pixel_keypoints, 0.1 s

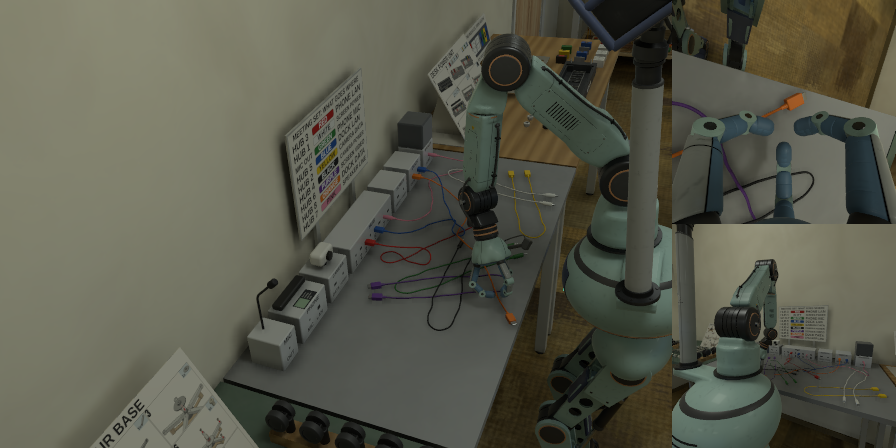R 407 179 1717, 24 97 9, -66 23 -72, 25, tips 0 -21 133, 18 10 133, -18 10 133. Base. Camera 1977, -9 -83 -55

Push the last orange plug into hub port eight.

R652545498670608500662619495t500500500i500500500m500500500
